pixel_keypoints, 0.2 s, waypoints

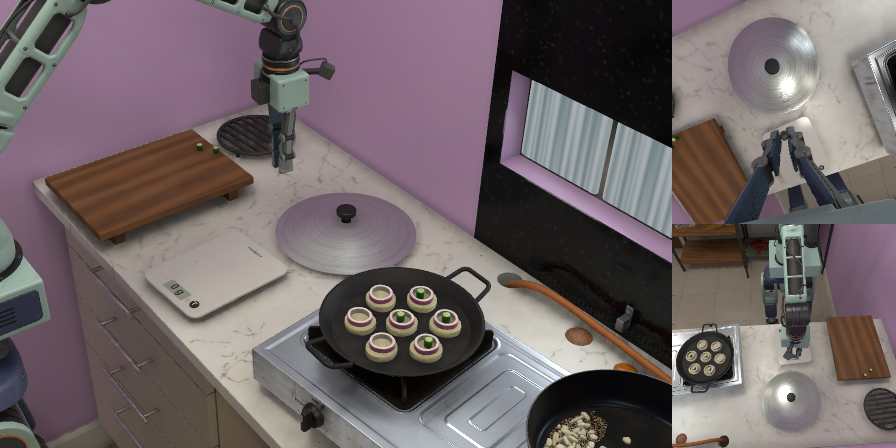R -96 -117 1715, -2 82 58, 52 50 -69, 13. Base. Camera 1101, 2 -82 -57

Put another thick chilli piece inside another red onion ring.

R460332478458417477463428479 B500500500
